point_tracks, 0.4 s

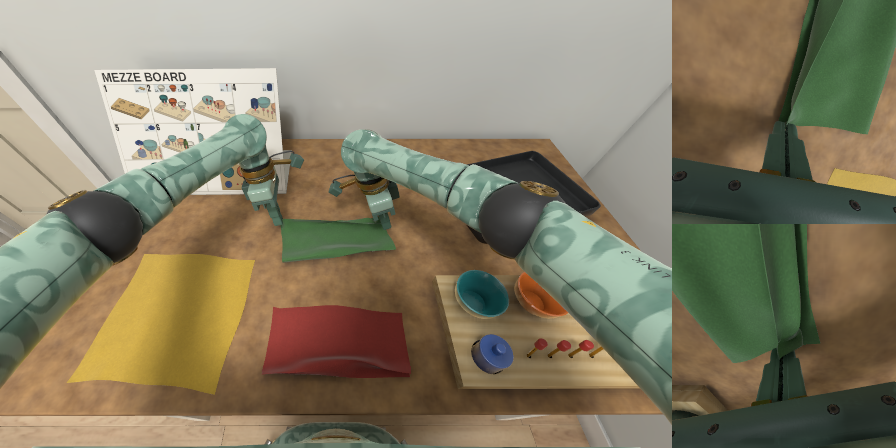R 121 -3 666, 32 66 68, -11 -69 72, 2. L -142 -12 671, 17 75 64, 9 64 -77, 2. Base. Head 0 52. Camera 544, 0 -62 -78
0: (373.4, 184.7, 0.584)
1: (385.8, 225.0, 0.658)
2: (383.7, 218.9, 0.674)
10: (259.9, 176.0, 0.594)
11: (276.4, 220.9, 0.663)
12: (277.0, 215.4, 0.680)
base: (0.000, 0.000, 0.000)
head: (0.001, 0.901)

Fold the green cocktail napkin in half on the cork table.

0: (376.6, 181.7, 0.583)
1: (389.3, 226.8, 0.648)
2: (384.3, 212.4, 0.684)
10: (257.7, 173.0, 0.591)
11: (274.2, 221.9, 0.651)
12: (275.7, 208.9, 0.689)
